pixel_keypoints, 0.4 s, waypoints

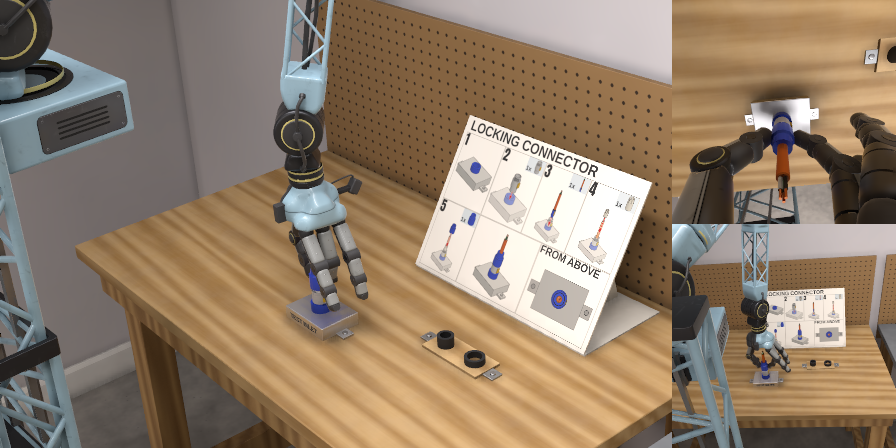R -30 84 1946, 11 88 45, 49 35 -80, 24, tips 0 -27 176, 30 95 176, 0 21 178, -30 108 170. Camera 1071, -8 -88 -46

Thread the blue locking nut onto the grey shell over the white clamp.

R474479500478565497485576503t500514496i500500500m500482493r500501500
